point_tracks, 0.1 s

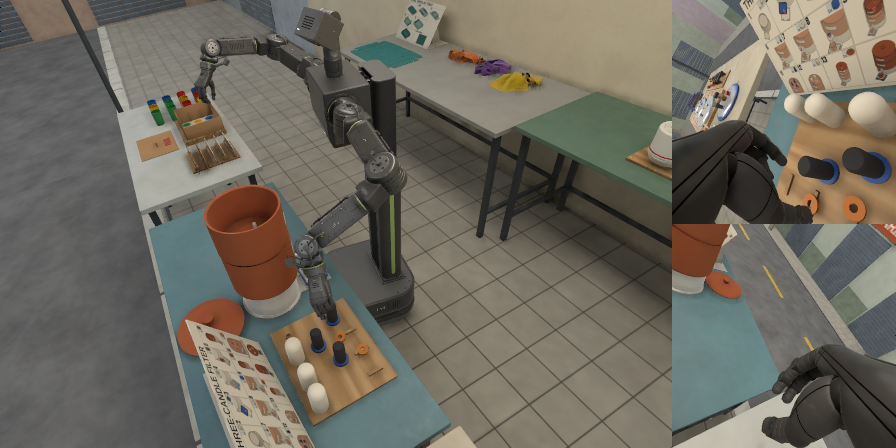R -536 -532 1699, 11 74 66, -48 63 -61, 22, tips 13 22 105, 20 57 105, 5 56 105, -8 34 56, -18 33 50. L -34 247 1164, 32 67 67, -1 -71 70, 30, tips 13 -10 105, 13 -68 105, 5 -36 62, -8 -33 56, -18 -33 50. Base. Camera 1858, -11 -74 -66
0: (200.0, 70.6, 1.619)
1: (212.8, 96.3, 1.712)
2: (206.2, 100.6, 1.686)
3: (0.013, 0.022, 0.105)
4: (0.020, 0.057, 0.105)
5: (0.005, 0.056, 0.105)
6: (-0.008, 0.034, 0.056)
7: (-0.018, 0.033, 0.050)
10: (308.5, 284.4, 1.083)
11: (323.5, 300.3, 1.181)
12: (323.3, 314.8, 1.146)
13: (0.013, -0.010, 0.105)
14: (0.013, -0.068, 0.105)
15: (0.005, -0.036, 0.062)
16: (-0.008, -0.033, 0.056)
17: (-0.018, -0.033, 0.050)
base: (0.000, 0.000, 0.000)

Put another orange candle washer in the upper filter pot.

0: (200.0, 70.6, 1.619)
1: (212.8, 96.3, 1.712)
2: (206.1, 100.6, 1.686)
3: (0.013, 0.021, 0.104)
6: (-0.008, 0.034, 0.055)
7: (-0.018, 0.033, 0.049)
10: (314.8, 293.1, 1.109)
11: (328.2, 307.1, 1.210)
12: (331.5, 320.7, 1.174)
13: (0.013, -0.011, 0.105)
15: (0.005, -0.037, 0.061)
16: (-0.009, -0.033, 0.056)
17: (-0.017, -0.033, 0.050)
